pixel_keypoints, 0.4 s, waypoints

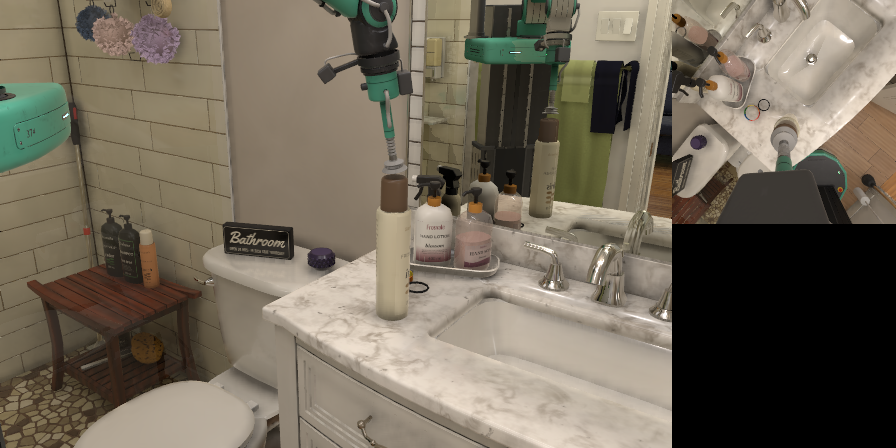R 103 -96 1072, 18 90 41, 12 39 -91, 40. Camera 547, -1 -94 -33

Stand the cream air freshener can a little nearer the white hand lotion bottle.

R549333506
